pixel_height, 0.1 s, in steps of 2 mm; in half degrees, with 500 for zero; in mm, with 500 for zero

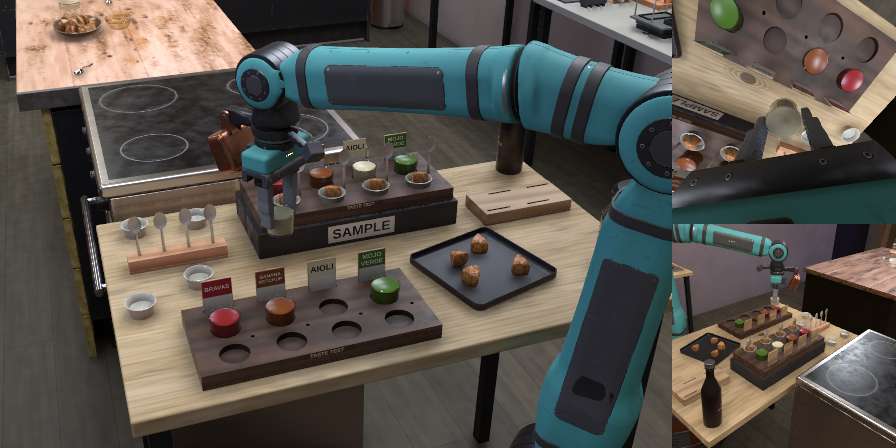R -92 615 1111, 0 100 0, -55 0 -84, 47. Camera 1587, 0 50 87, 100 0 0

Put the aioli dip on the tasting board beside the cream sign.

R307232479500486500497
